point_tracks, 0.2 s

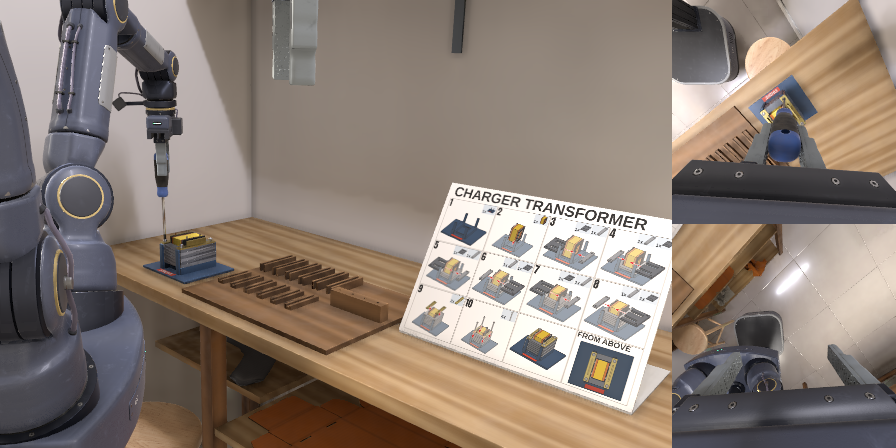R -40 -141 598, -3 97 25, 20 25 -95, 110. L -385 -123 1472, -2 97 25, -11 -25 96, 31. Base. Camera 493, 3 -97 -25
0: (293.2, -74.9, 0.569)
1: (281.9, 66.4, 0.660)
2: (302.1, 69.8, 0.536)
10: (159.8, 113.6, 1.442)
11: (164.1, 166.0, 1.497)
12: (160.8, 169.8, 1.447)
base: (0.000, 0.000, 0.000)

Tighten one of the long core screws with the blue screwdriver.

0: (293.1, -74.7, 0.569)
1: (281.9, 66.5, 0.660)
2: (302.1, 70.0, 0.537)
10: (159.5, 114.8, 1.442)
11: (167.6, 167.7, 1.490)
12: (156.5, 170.5, 1.452)
